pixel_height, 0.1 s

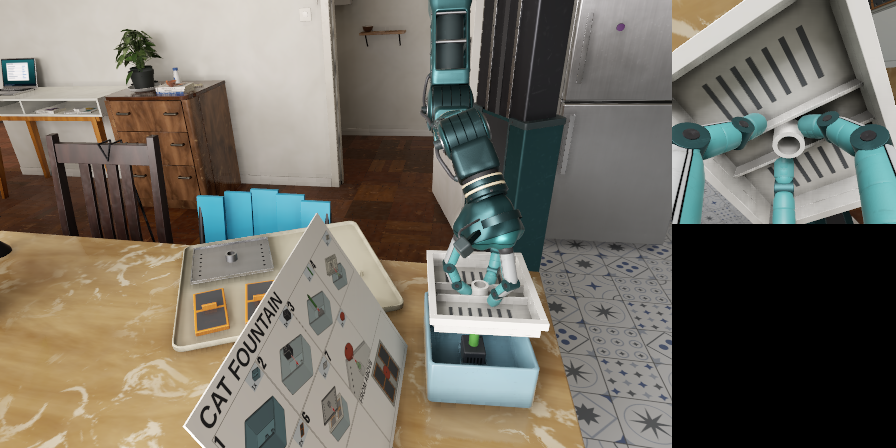R 206 437 604, 0 100 0, -38 0 92, 34, tips 0 -26 152, 19 11 151, -24 14 152. Base. Camera 592, -3 46 89, 100 6 0

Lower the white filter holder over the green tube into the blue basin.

R481290151499499499485t500513494i486493494m519490491 B500500500
